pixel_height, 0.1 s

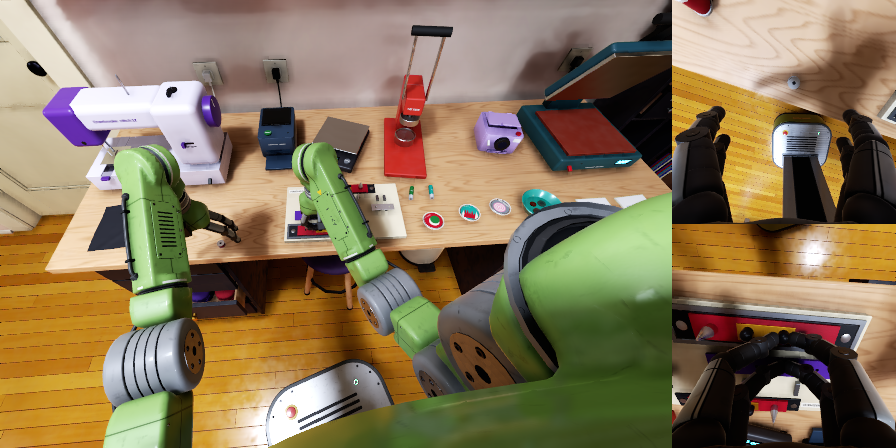R -47 658 443, -2 99 10, -99 0 -16, 7, tips 18 -12 146, 18 12 145, -18 6 143, -18 -5 143. L -323 602 341, 0 100 0, 93 0 37, 126, tips 18 74 147, 18 -74 147, -18 -74 147, -18 74 147. Camera 697, 0 84 55, 100 0 0

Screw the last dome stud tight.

R321220037500549500493t500519490i500474487m500481489r500519489 L204242095
